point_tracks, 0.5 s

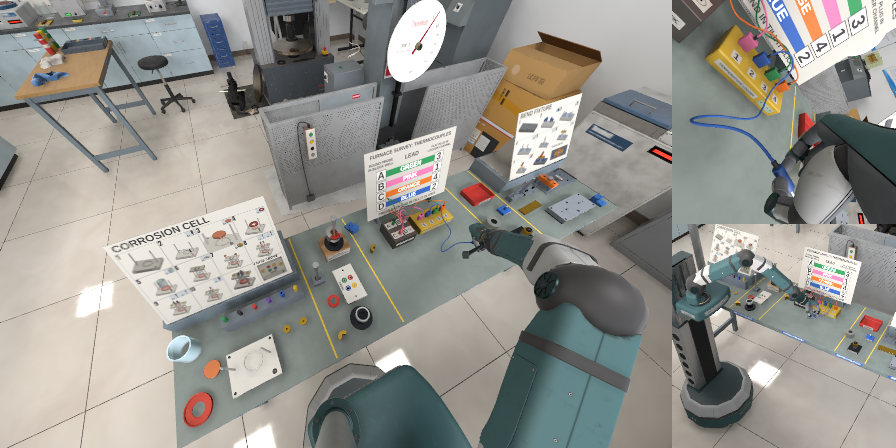R 532 74 851, 40 53 75, 3 -82 57, 2, tips 18 34 106, 18 57 108, 7 45 64. Base. Head 65 55. Camera 848, 0 -57 -82
0: (477.5, 225.9, 0.761)
1: (476.1, 245.0, 0.845)
2: (474.2, 239.9, 0.857)
3: (0.018, 0.034, 0.106)
4: (0.018, 0.057, 0.108)
5: (0.007, 0.045, 0.064)
base: (0.000, 0.000, 0.000)
head: (1.135, 0.960)

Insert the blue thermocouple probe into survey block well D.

0: (473.0, 224.1, 0.752)
1: (463.7, 240.0, 0.852)
2: (463.9, 235.2, 0.860)
3: (0.018, 0.039, 0.104)
4: (0.019, 0.052, 0.106)
5: (0.007, 0.045, 0.063)
